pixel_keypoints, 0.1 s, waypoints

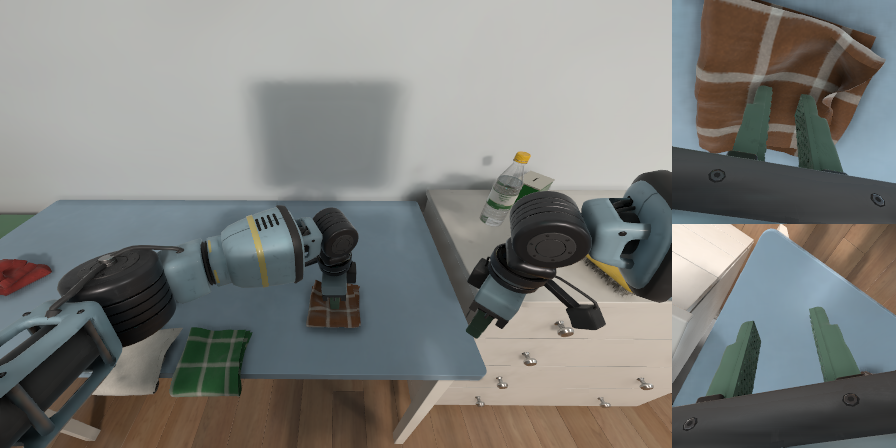R 249 165 437, -1 77 64, -70 45 -55, 40. L -3 175 595, 0 77 64, 1 -64 77, 20. Base. Head 0 40. Camera 1340, 0 -77 -64

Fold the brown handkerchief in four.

R674575500649625501635659500 L497560502498600502498622502 B500500500 E497500
